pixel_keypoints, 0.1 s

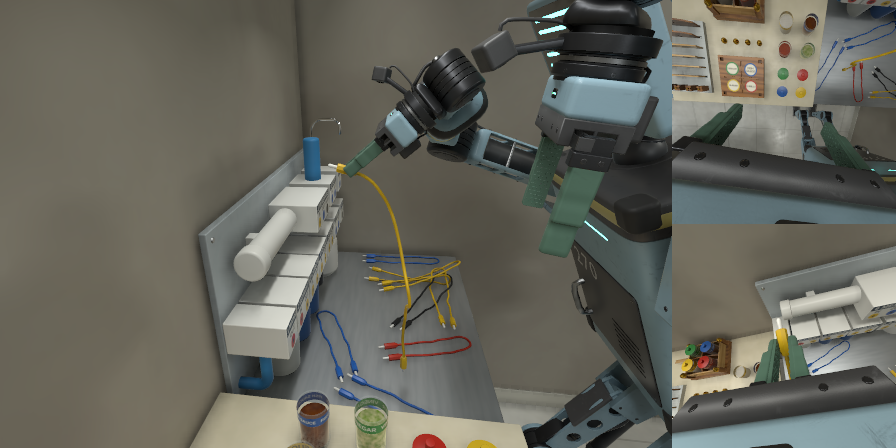R 29 -99 653, -73 58 37, 15 -39 91, 14. L 197 -9 355, -10 90 42, 32 -37 87, 110. Base. Camera 693, -3 -92 -38

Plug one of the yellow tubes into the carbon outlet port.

R570344500514417509517412491 B500500500
